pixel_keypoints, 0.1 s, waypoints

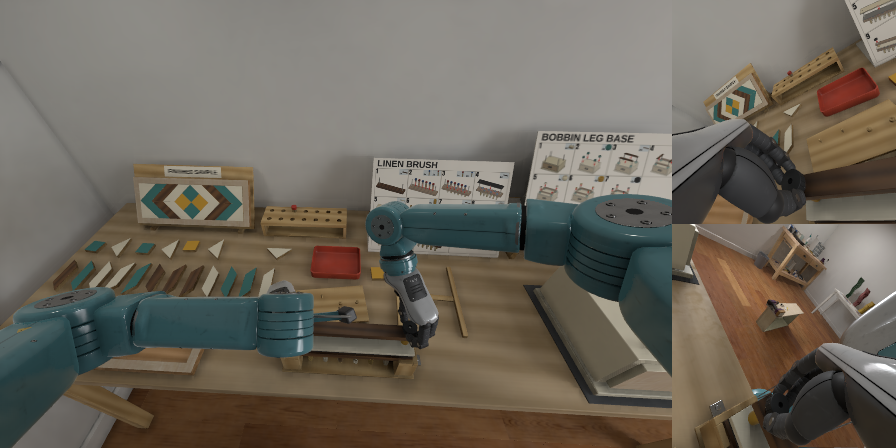R 146 203 525, -1 74 67, 39 62 -68, 19, tips 15 30 124, 21 65 125, 4 63 124. L -91 193 530, 1 73 68, 44 61 -66, 19, tips 16 -29 124, 22 -65 126, 4 -61 125. Base. Camera 1425, 0 -74 -67

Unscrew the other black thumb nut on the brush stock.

R588601496570643490577662507t500501499i500499500m500500500 L447591504457651511454634494t500498500i500501500 B500501500
